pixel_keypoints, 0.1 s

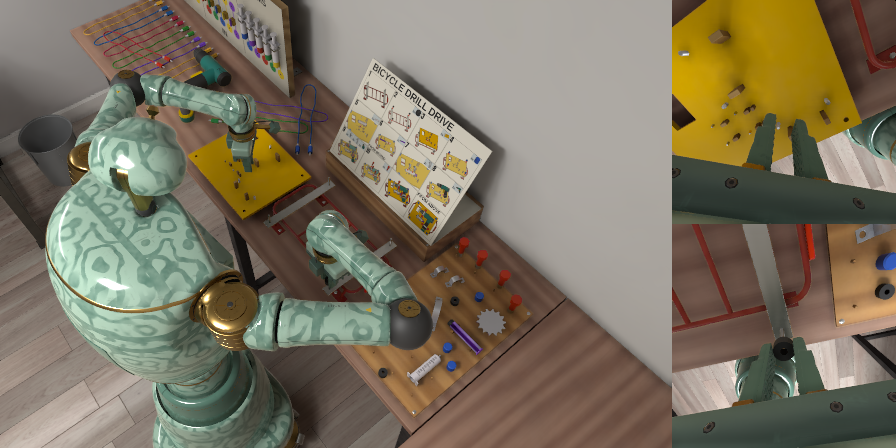R -17 133 1406, 0 56 83, 62 65 -44, 21. L -243 -167 1615, 0 57 82, -6 82 -57, 18. Base. Camera 1349, 0 -56 -83

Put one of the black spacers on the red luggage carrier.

R491541500488573498496586502 L408360504412412504416397504 B500500500
